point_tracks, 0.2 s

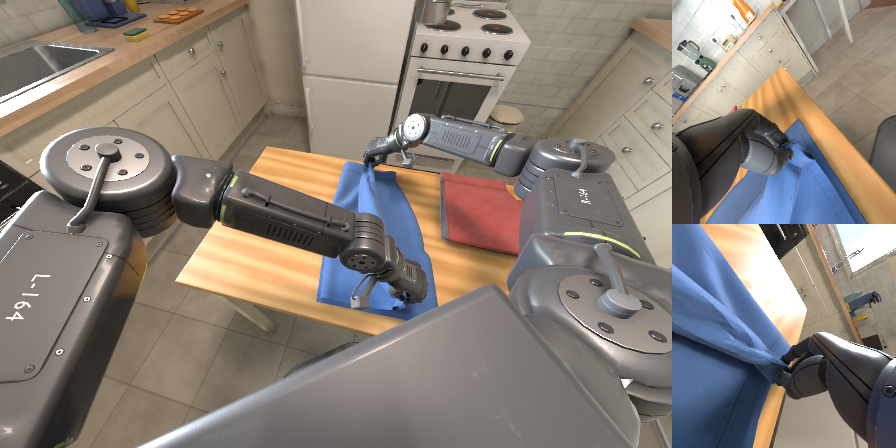R 125 -194 735, 4 34 94, -96 -25 13, 0, tips 16 44 99, 19 56 106, 1 49 104, -10 45 102, -24 46 92. L 136 151 464, 1 57 82, -99 -13 11, 0, tips 15 -41 101, 17 -52 106, 4 -50 105, -10 -44 102, -23 -45 92. Base. Head -22 55. Camera 539, 0 -57 -82
0: (378.4, 138.7, 0.622)
1: (376.1, 164.6, 0.734)
2: (370.1, 163.2, 0.737)
3: (0.016, 0.044, 0.099)
4: (0.019, 0.056, 0.106)
5: (0.001, 0.049, 0.104)
6: (-0.010, 0.045, 0.102)
7: (-0.024, 0.046, 0.092)
10: (417.1, 273.4, 0.366)
11: (395.6, 295.1, 0.465)
12: (405.4, 296.7, 0.463)
13: (0.015, -0.041, 0.101)
14: (0.017, -0.052, 0.106)
15: (0.004, -0.050, 0.105)
16: (-0.010, -0.044, 0.102)
17: (-0.023, -0.045, 0.092)
base: (0.000, 0.000, 0.000)
head: (-0.383, 0.959)

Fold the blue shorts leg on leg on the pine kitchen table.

0: (379.2, 140.7, 0.627)
1: (376.6, 166.2, 0.739)
2: (370.6, 164.9, 0.741)
3: (0.019, 0.069, 0.080)
4: (0.016, 0.027, 0.093)
5: (0.004, 0.038, 0.099)
7: (-0.024, 0.047, 0.092)
10: (419.0, 279.5, 0.380)
11: (397.7, 299.1, 0.480)
12: (407.3, 300.6, 0.478)
13: (0.019, -0.070, 0.079)
14: (0.016, -0.024, 0.092)
15: (0.004, -0.037, 0.099)
16: (-0.010, -0.043, 0.102)
head: (-0.381, 0.960)
